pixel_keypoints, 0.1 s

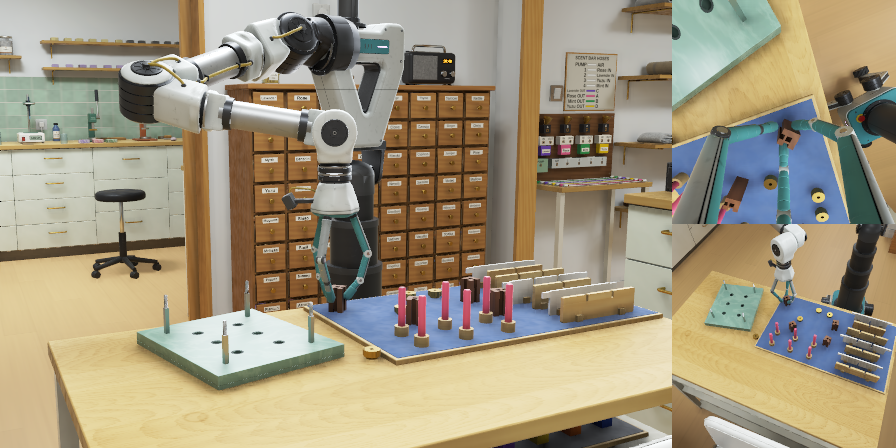R -1 126 1372, 0 99 16, 40 -15 90, 25, tips 0 -17 200, 17 10 200, -17 10 200. Base. Camera 1145, 0 -99 -16

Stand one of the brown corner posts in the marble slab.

R498504500494605502502597498t500501498i496498498m504498498 B500500500
